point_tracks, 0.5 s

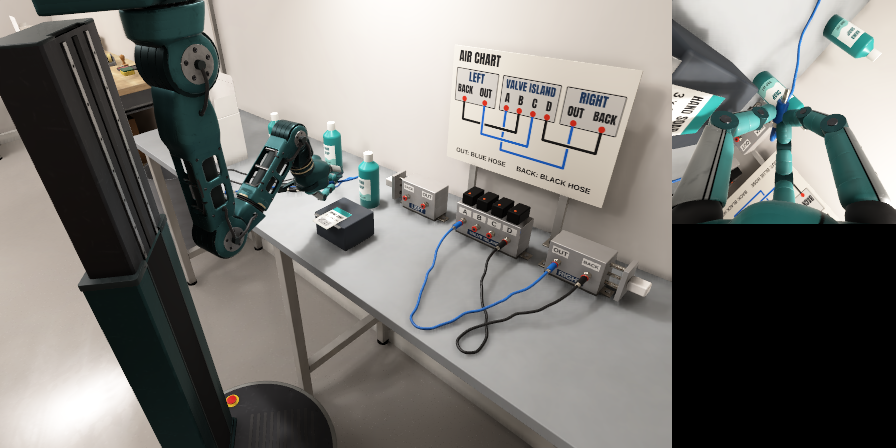R -11 -120 1214, 45 3 89, 14 -99 -4, 6, tips 0 -19 153, 6 4 148, -7 4 148. Base. Camera 1575, -7 -83 -55
0: (308.9, 172.9, 1.107)
1: (330.4, 183.4, 1.215)
2: (331.7, 173.7, 1.214)
3: (0.000, -0.019, 0.153)
4: (0.006, 0.004, 0.148)
5: (-0.007, 0.004, 0.148)
base: (0.000, 0.000, 0.000)

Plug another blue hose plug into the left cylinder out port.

0: (313.9, 179.9, 1.078)
1: (337.2, 190.4, 1.184)
2: (343.9, 181.0, 1.174)
3: (0.000, 0.010, 0.136)
4: (-0.015, -0.008, 0.130)
5: (0.016, -0.009, 0.129)
